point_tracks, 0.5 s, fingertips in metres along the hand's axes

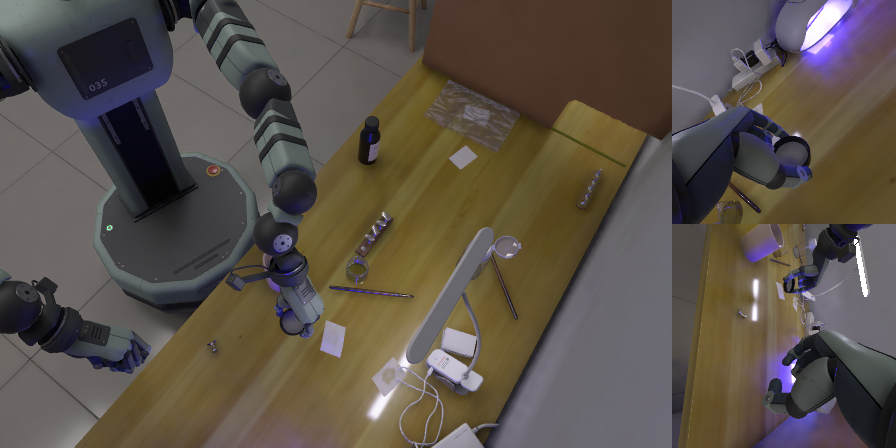R -336 225 831, 1 74 67, 99 -8 9, 12, tips 14 22 90, 14 57 91, 5 37 62, -9 34 55. L -77 177 935, -27 53 81, -74 -65 17, 29, tips 13 -10 104, 12 -65 105, 5 -38 54, -8 -36 48. Camera 985, 3 -48 -88
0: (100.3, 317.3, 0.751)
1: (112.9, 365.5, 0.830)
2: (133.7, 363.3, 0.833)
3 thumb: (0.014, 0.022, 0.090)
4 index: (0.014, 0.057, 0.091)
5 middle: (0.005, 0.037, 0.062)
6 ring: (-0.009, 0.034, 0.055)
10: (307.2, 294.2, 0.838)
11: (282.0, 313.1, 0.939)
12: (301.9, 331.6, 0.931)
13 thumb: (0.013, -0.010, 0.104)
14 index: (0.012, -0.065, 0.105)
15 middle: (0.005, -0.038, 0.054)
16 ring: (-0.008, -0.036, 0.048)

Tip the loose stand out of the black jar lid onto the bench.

0: (124.2, 308.3, 0.766)
1: (135.8, 356.8, 0.845)
2: (156.2, 353.6, 0.848)
3 thumb: (0.015, 0.022, 0.091)
10: (345.7, 270.1, 0.876)
11: (322.4, 309.2, 0.958)
12: (339.1, 316.8, 0.954)
13 thumb: (0.014, -0.017, 0.104)
14 index: (0.013, -0.058, 0.105)
